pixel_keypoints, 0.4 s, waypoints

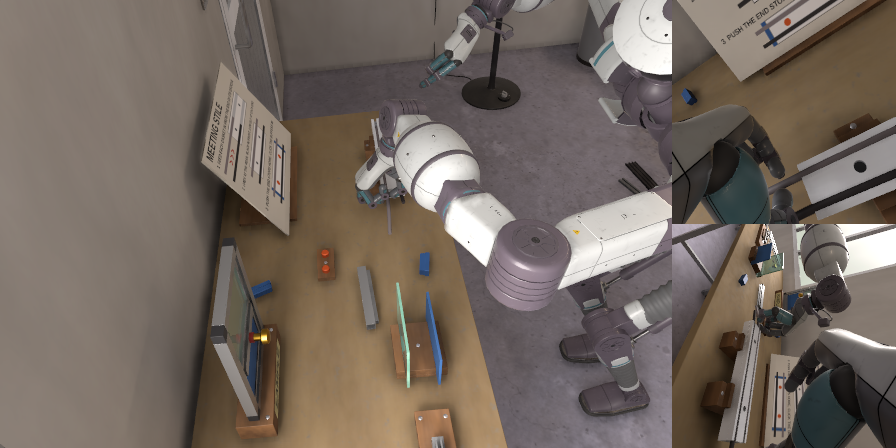R 247 -394 1502, -62 47 63, -32 59 -75, 47, tips 22 11 154, 22 104 155, 9 55 93. L 130 -56 1390, 43 62 66, 89 -40 -20, 5, tips 24 -40 133, 27 -76 135, 9 -54 87. Base. Camera 1024, -10 -69 -71

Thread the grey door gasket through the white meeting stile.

R625233500594269502589286498t500500500i500500500m500500500 L542477455562509471550517472t500504500i499496500m500500506 B500500500
